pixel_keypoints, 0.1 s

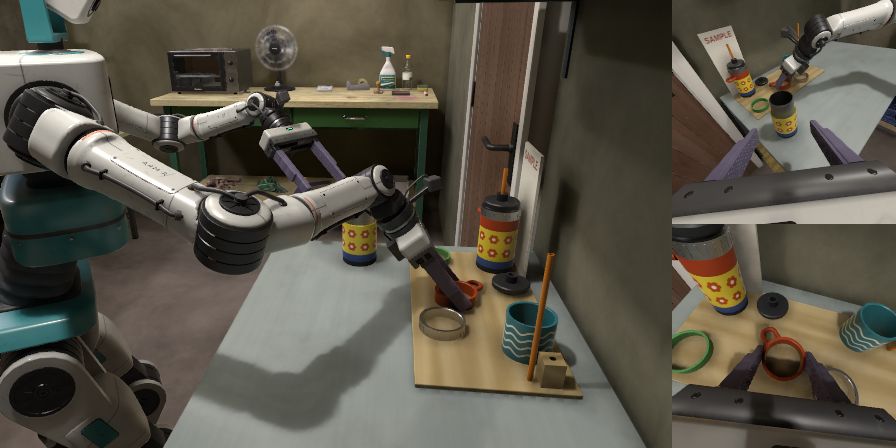R 221 123 912, 62 72 31, 2 38 -93, 75. L -29 -93 1114, 58 74 -34, -72 27 -64, 95. Camera 489, -1 -93 -38

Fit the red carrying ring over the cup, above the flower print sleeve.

R582520496613572493625609499 L457382500
